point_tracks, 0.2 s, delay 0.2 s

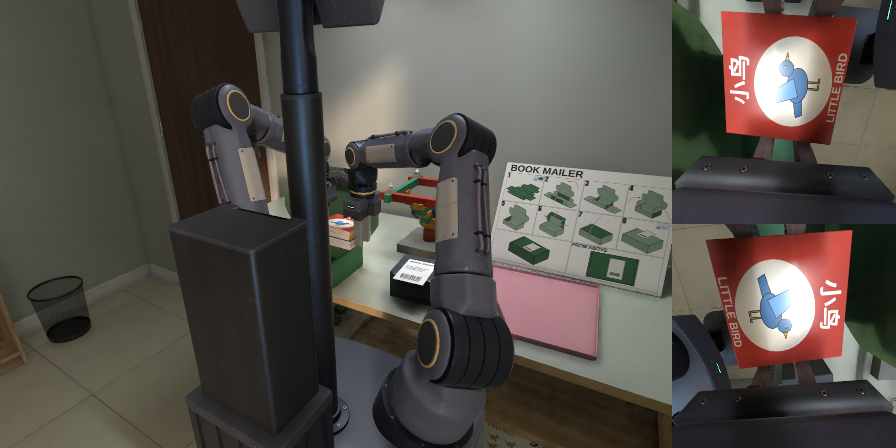R 69 39 1079, 2 92 38, 56 -33 76, 25. L -39 15 1148, 8 93 35, -56 33 -76, 24. Base. Camera 579, -4 -93 -37
0: (361.8, 194.3, 1.033)
1: (356.9, 241.1, 1.062)
2: (365.7, 235.0, 1.096)
10: (316.7, 186.5, 1.107)
11: (316.2, 231.0, 1.132)
12: (325.5, 225.5, 1.165)
base: (0.000, 0.000, 0.000)

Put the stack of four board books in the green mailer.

0: (333.5, 198.0, 1.089)
1: (328.3, 241.8, 1.122)
2: (337.5, 236.0, 1.155)
10: (296.8, 191.4, 1.158)
11: (297.4, 233.9, 1.182)
12: (306.8, 228.7, 1.215)
